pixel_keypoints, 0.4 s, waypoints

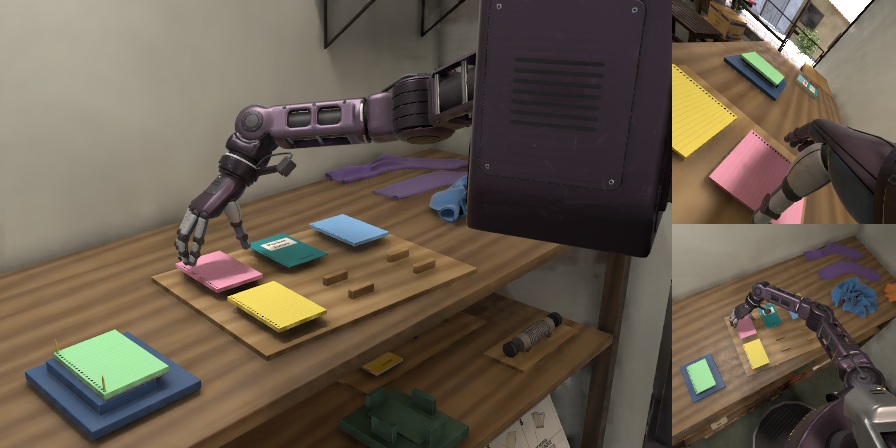R -182 42 1102, 2 95 30, -76 21 -62, 81, tips 12 -11 103, 17 88 104, 4 90 105, -11 90 102, -23 88 85. Base. Camera 484, 0 -94 -35

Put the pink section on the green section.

R378456510411555509355579510t500499500i500500500m500500500r500500500l500500500 B500500500
